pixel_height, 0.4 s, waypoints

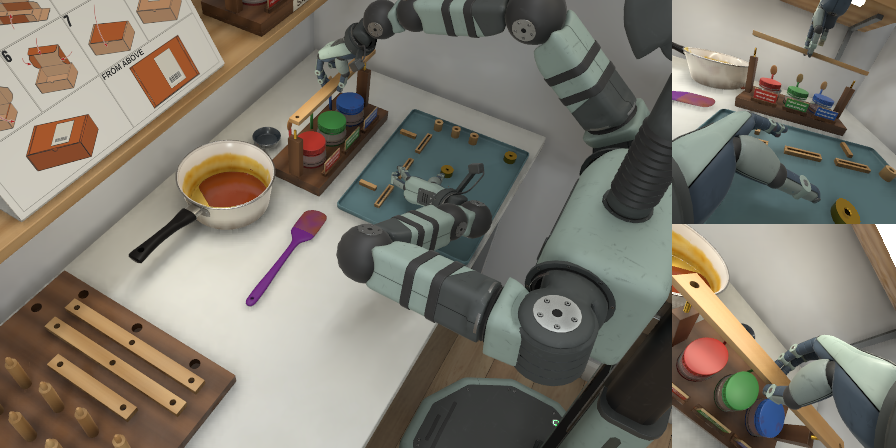R 19 792 1076, 1 100 0, -85 1 53, 20, tips 13 22 105, 20 55 106, 6 55 106, -8 34 50. L 208 921 943, 10 40 91, 99 1 -12, 79, tips 12 7 104, 19 -82 106, 6 -86 105, -8 -34 55. Base. Camera 971, 3 76 65, 100 -3 0

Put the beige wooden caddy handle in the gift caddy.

R329088164500500500485t501507498i500497499m500496499r500500500 L419173050500500500501t500500500i500496498m500500500r500500499 B500500500
